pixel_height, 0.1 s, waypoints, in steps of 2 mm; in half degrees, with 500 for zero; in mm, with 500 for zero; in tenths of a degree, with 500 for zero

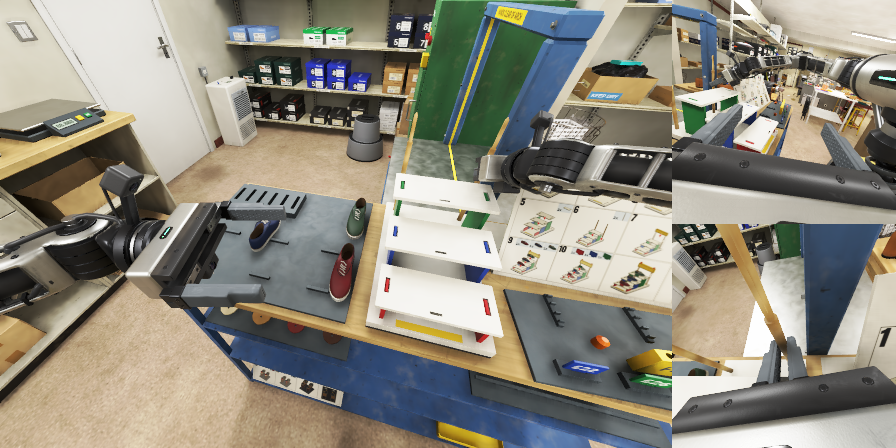R 342 300 486, 7 57 82, 100 0 -8, 10. L -82 213 183, 100 -3 -3, -3 0 -100, 110. Base. Camera 1340, 0 69 72, 100 0 0

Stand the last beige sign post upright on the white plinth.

R481173518500501501490 B500500500
